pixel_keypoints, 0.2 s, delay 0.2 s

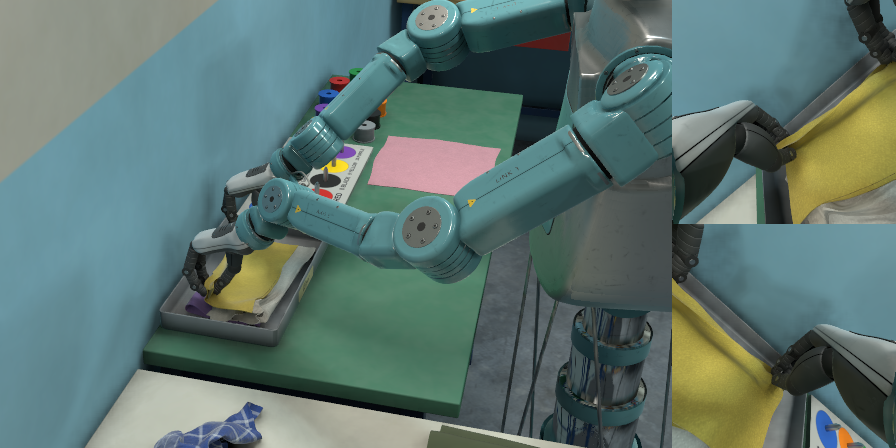R -167 9 1733, -16 84 52, -96 -26 11, 0, tips 15 39 124, 22 48 124, 4 51 125. L -198 101 1572, -16 84 52, 96 25 -12, 1, tips 16 -41 122, 21 -56 125, 5 -57 124. Base. Camera 917, 2 -87 -49

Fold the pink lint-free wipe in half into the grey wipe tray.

R413418500419511499392501501t501486501i499521502m500518500 L384498500391598499362587501t499516502i500488500m500488501 B500500500
